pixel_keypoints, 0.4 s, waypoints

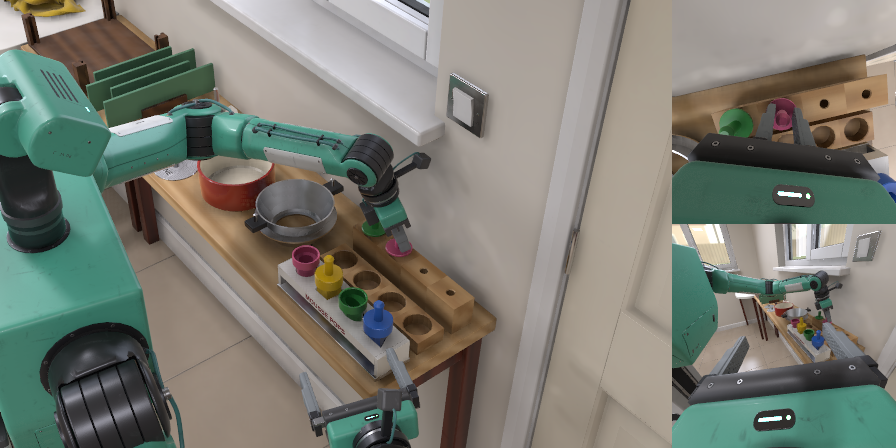R 18 196 1242, -27 -57 78, 96 -25 15, 110. L 122 29 1747, 32 66 67, 26 62 -74, 25. Camera 1238, 0 -77 -64

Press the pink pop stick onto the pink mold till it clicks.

R539817500 L545451497566526500561509495
